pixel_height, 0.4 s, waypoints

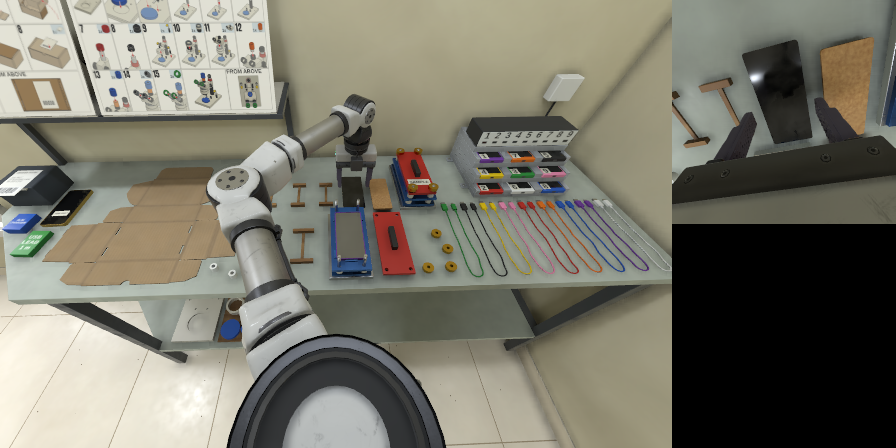R 55 515 600, -1 100 -1, 100 1 3, 76. Base. Head 0 50. Camera 568, 0 77 64, 100 0 0

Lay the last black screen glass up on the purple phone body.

R352188026501500500500 E501500
